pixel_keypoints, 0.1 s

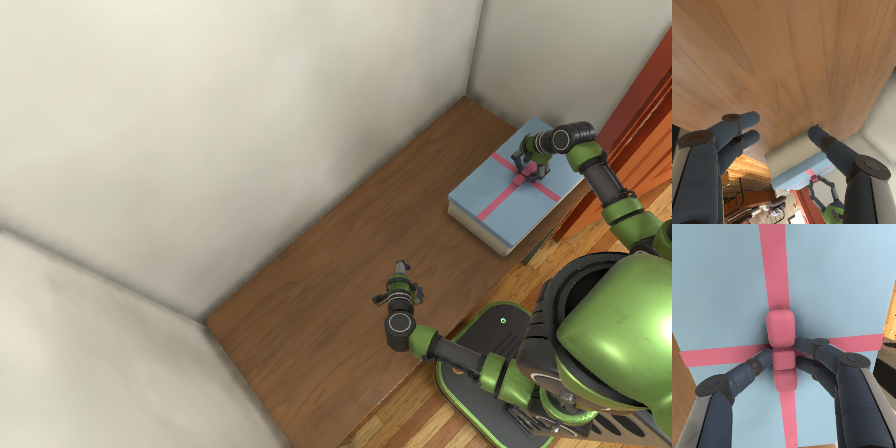R 576 -156 1238, 17 45 88, 66 61 -44, 20, tips 0 -18 145, 12 19 147, -12 18 146. L 214 157 1162, 39 -12 91, -33 -94 2, 52, tips 0 35 145, 12 -34 146, -12 -34 147. Base. Camera 1257, -15 -43 -89

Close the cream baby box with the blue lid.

R697387504684419501691426506t500521490i500479491m500482493 L564598500570561500579601500t500500500i500500500m500500500 B500500500
